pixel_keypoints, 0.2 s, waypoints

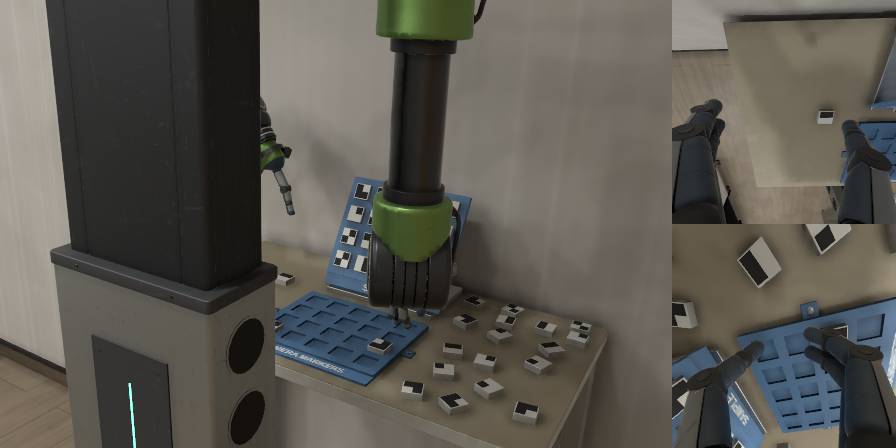R 146 173 1278, -3 95 32, -66 22 -72, 43, tips 0 -31 146, 12 30 147, -12 30 147. L -166 -51 1619, -3 95 31, 78 22 -59, 126, tips 0 75 145, 12 -74 147, -12 -74 147. Base. Camera 632, 3 -95 -32

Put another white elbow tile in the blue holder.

R610535534616611532593625535t500500500i500501500m500500500 L431395500 B500500500
